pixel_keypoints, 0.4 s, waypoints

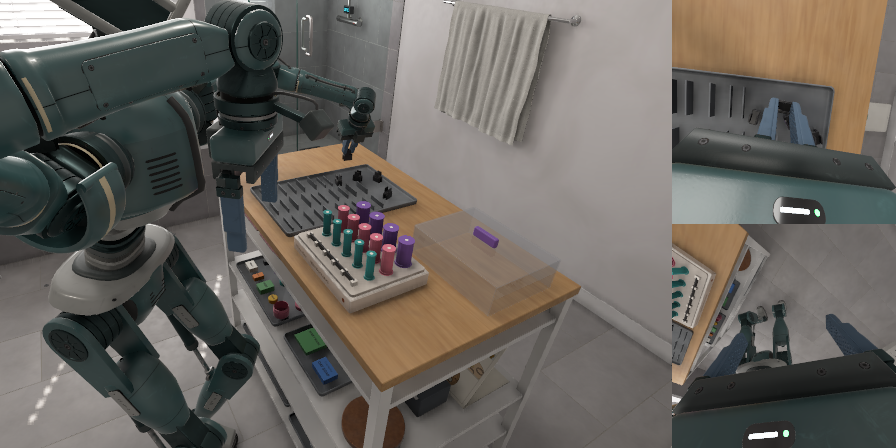R -102 -11 540, -5 84 53, -18 52 -84, 110. L 41 -249 1432, -21 54 81, 92 -18 36, 17. Base. Camera 662, 5 -84 -53

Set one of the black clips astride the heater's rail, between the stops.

R413347499 L508350381510393389503392398 B500500500
